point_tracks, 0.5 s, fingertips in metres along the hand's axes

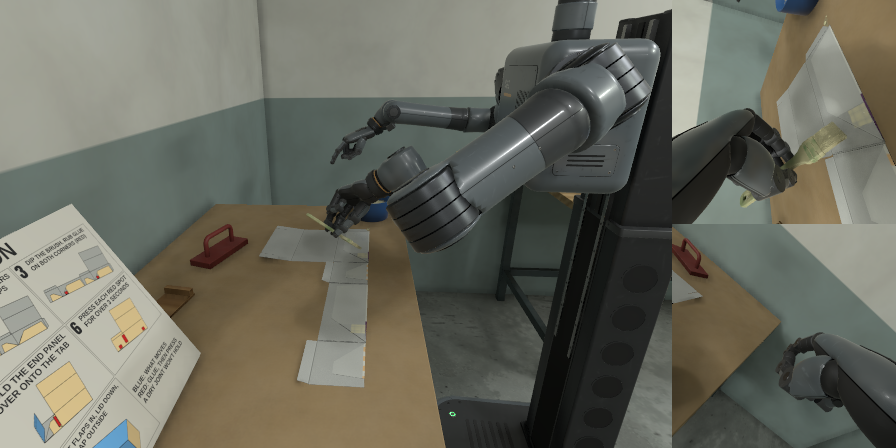R 51 -210 1379, -17 92 36, -99 -15 -6, 0, tips 35 77 94, 30 110 121, 6 40 65, -13 37 59. L -1 13 932, -58 82 0, 44 31 -84, 7, tips 17 -34 123, 24 -58 125, 6 -59 125, -14 -43 56. Base. Camera 440, -1 -93 -37
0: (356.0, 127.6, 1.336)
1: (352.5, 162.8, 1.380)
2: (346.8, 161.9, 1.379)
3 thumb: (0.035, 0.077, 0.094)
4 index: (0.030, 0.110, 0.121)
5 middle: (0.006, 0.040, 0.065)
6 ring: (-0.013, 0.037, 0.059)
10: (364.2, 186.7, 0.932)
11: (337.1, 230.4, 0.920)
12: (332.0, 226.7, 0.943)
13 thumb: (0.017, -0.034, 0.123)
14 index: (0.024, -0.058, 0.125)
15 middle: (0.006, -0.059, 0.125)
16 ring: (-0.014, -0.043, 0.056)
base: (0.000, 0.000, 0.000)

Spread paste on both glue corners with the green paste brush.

0: (356.0, 127.5, 1.336)
1: (352.4, 162.8, 1.380)
2: (346.8, 161.8, 1.379)
3 thumb: (0.036, 0.077, 0.095)
6 ring: (-0.013, 0.037, 0.060)
10: (365.7, 197.4, 0.948)
11: (338.2, 239.8, 0.941)
12: (334.6, 236.9, 0.958)
13 thumb: (0.020, -0.053, 0.117)
14 index: (0.023, -0.046, 0.121)
15 middle: (0.006, -0.051, 0.122)
